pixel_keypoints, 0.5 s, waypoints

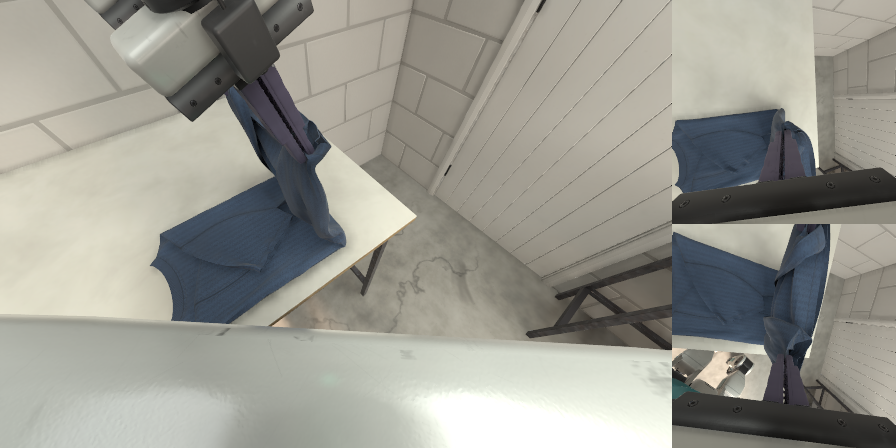R -47 -98 290, 26 32 91, 72 -70 4, 3. L -189 -240 381, 26 33 91, 71 -70 5, 4. Base. Head 3 57. Camera 468, 0 -54 -84

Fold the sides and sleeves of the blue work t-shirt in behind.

R433242509476394502491374499 L355154523417278516409289517 B500500543 E501500
